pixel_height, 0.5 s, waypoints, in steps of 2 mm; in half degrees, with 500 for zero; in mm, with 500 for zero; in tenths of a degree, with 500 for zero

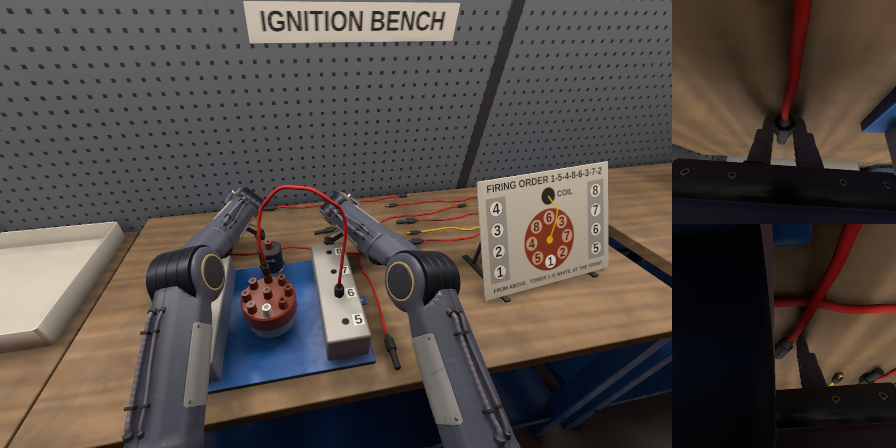R 133 567 603, 58 81 11, -19 0 98, 27. L -378 566 612, -64 77 -2, 4 0 -100, 20. Base. Camera 1433, 0 60 80, 100 0 0

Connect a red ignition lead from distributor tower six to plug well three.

R380252437500500500475 L208250437500500500480 B500500500
